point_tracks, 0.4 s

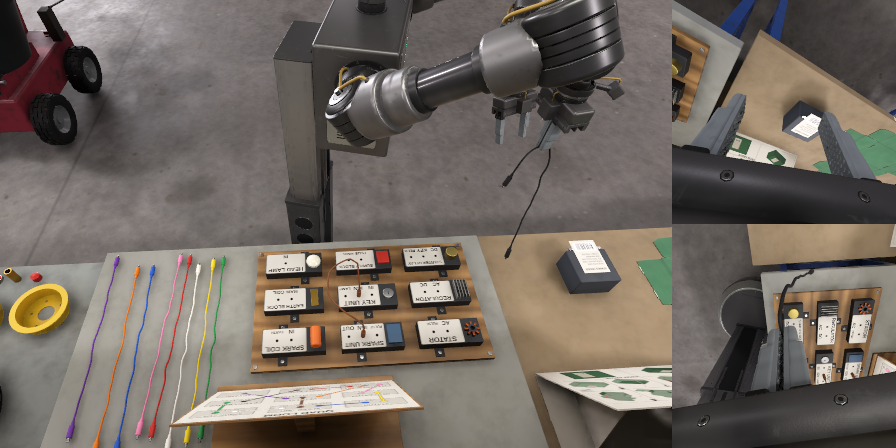R 457 -178 887, 0 62 79, 23 77 -60, 2. L 498 -251 1151, 13 83 55, 92 -31 25, 70. Base. Camera 1032, 0 -62 -79
0: (568.5, 94.5, 0.793)
1: (540.7, 138.6, 0.894)
2: (546.1, 145.2, 0.881)
10: (514.5, 92.6, 1.085)
11: (522.4, 130.8, 1.162)
12: (496.9, 139.0, 1.140)
base: (0.000, 0.000, 0.000)

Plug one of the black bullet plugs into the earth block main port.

0: (568.5, 94.4, 0.793)
1: (541.0, 138.9, 0.893)
2: (545.8, 144.8, 0.881)
10: (514.5, 92.6, 1.085)
11: (522.3, 130.9, 1.162)
12: (497.0, 138.9, 1.140)
